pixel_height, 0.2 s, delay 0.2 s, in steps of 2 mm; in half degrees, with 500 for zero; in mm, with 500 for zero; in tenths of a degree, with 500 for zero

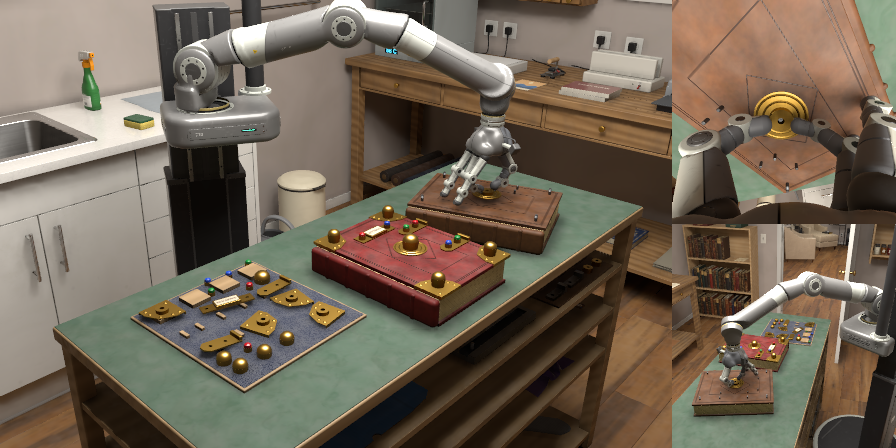R 392 663 1662, 0 100 -1, -91 0 -41, 23, tips 0 -27 159, 30 106 171, 0 19 161, -30 106 171. Base. Camera 1616, 0 42 91, 100 0 0

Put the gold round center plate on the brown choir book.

R485192472500500500485t500512494i500500501m500482490r500500501
